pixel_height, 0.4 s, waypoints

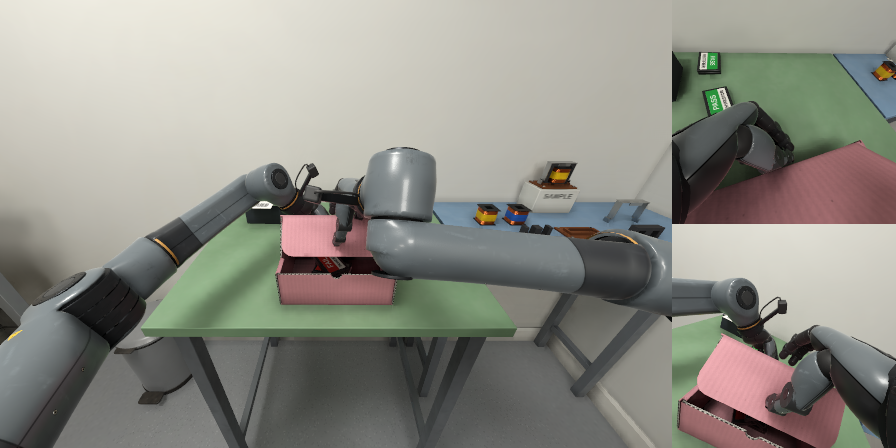R 4 236 414, -26 91 32, 2 -33 94, 59, tips 17 9 123, 27 84 125, 6 84 124, -13 40 66. L 1 350 548, 64 70 -32, -6 -36 -93, 0, tips 17 -39 124, 24 -52 125, 6 -51 125, -13 -40 66. Base. Head 0 30. Camera 412, 0 50 87, 100 0 0

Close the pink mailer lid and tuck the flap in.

R337227151483500500490t498503501i500500499m500500500r500500500 L335235062500501500501t500496498i500503499m500503499r500500496 B500500500 E497502
